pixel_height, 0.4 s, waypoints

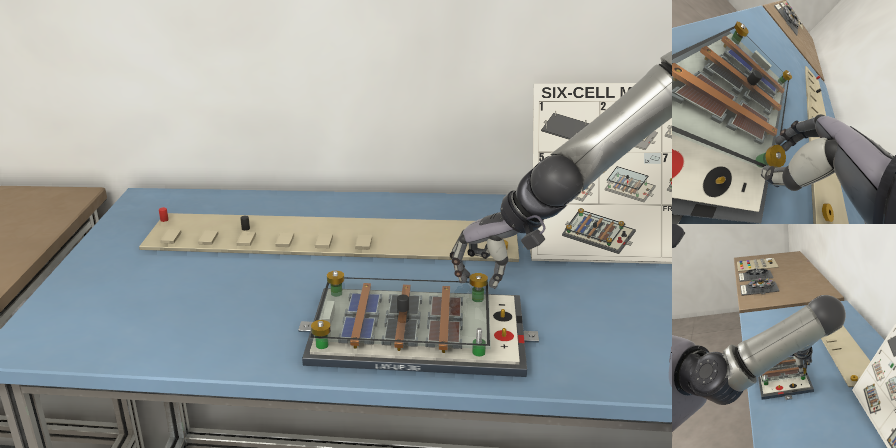R 186 636 1063, -3 100 1, -87 -3 49, 32, tips 13 17 104, 20 62 106, 5 62 105, -8 34 55. Base. Camera 694, -2 45 89, 100 5 0

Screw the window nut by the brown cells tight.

R478276058500500500491t500505500i500495500m500495500r500500500 B500500500
